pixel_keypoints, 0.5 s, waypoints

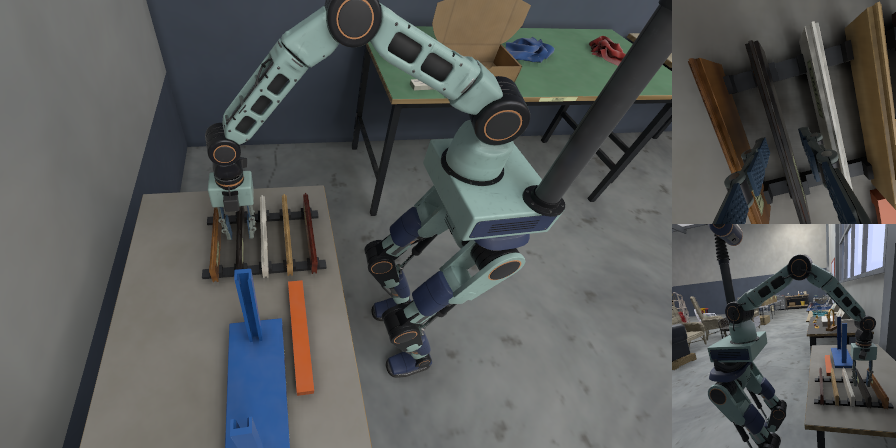R -253 18 986, -7 65 76, 99 -7 15, 44. Base. Camera 838, 7 -65 -76

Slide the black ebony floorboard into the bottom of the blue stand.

R398464506399512509409511503 B500500500
